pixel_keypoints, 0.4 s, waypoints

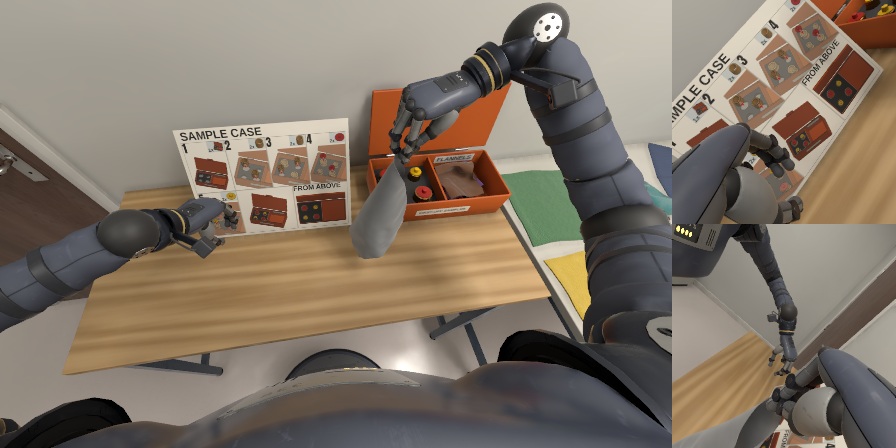R 117 -120 448, -32 59 74, -90 6 -44, 0, tips 17 50 122, 24 46 124, 6 49 125, -10 43 56, -22 42 51. L -255 19 605, 2 46 89, -30 85 -43, 28, tips 15 -25 124, 23 -68 126, 6 -69 125, -10 -40 66, -22 -39 59. Base. Head -8 58. Camera 1526, 0 -53 -85

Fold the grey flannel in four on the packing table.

R611289497570393497561392497t504533478i492482491m497480487r500500500l500500500 L364470499383526497395495502t500500500i500500499m500500500r500499500l500500500 B500500500
